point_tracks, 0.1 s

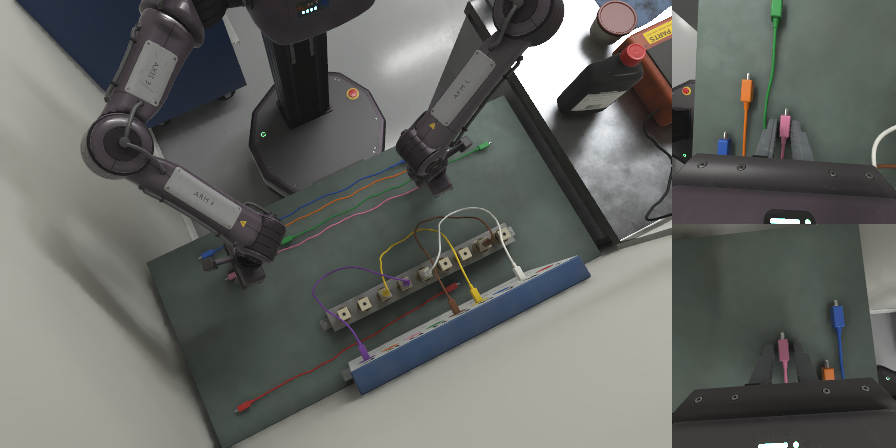R -236 117 1130, -38 38 85, -44 -88 19, 26. L 244 -113 1180, 28 7 96, 44 88 -19, 18. Base. Camera 1143, 0 -22 -98
0: (245.9, 256.5, 1.029)
1: (238.6, 281.5, 1.126)
2: (230.8, 264.1, 1.135)
10: (430.0, 168.2, 1.065)
11: (438.2, 183.7, 1.176)
12: (430.7, 170.5, 1.184)
base: (0.000, 0.000, 0.000)

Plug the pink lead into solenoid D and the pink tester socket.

0: (246.0, 256.8, 1.032)
1: (236.5, 276.7, 1.131)
2: (233.1, 269.1, 1.135)
10: (429.7, 168.6, 1.068)
11: (436.1, 180.9, 1.181)
12: (432.1, 173.9, 1.184)
